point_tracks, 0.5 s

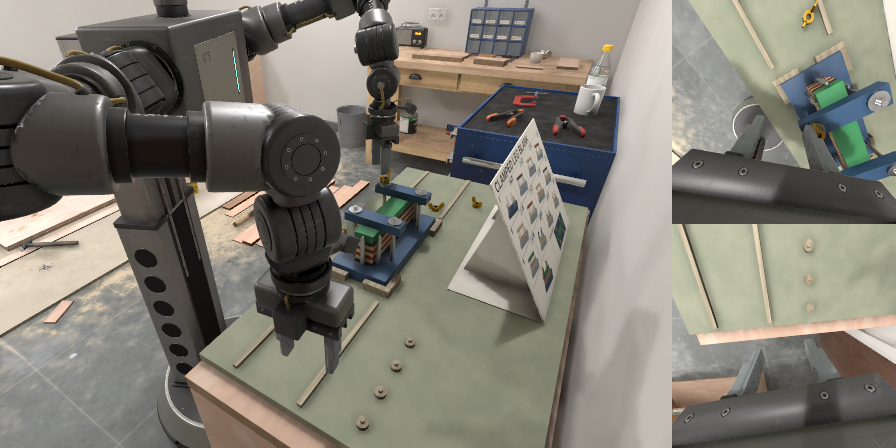R -36 171 518, 2 84 54, 90 21 -37, 57. L 114 -153 1009, 2 84 54, 27 51 -82, 54. Base. Camera 600, -2 -84 -54
0: (302.0, 283.9, 0.453)
1: (283.5, 342.7, 0.532)
2: (334.3, 362.1, 0.504)
10: (381.2, 117.9, 0.945)
11: (384.6, 169.5, 0.979)
12: (374.3, 158.4, 1.039)
base: (0.000, 0.000, 0.000)

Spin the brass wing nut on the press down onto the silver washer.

0: (303.0, 286.4, 0.452)
1: (284.3, 344.7, 0.532)
2: (335.2, 364.3, 0.504)
10: (372.8, 122.4, 0.922)
11: (376.5, 175.0, 0.957)
12: (366.4, 163.2, 1.018)
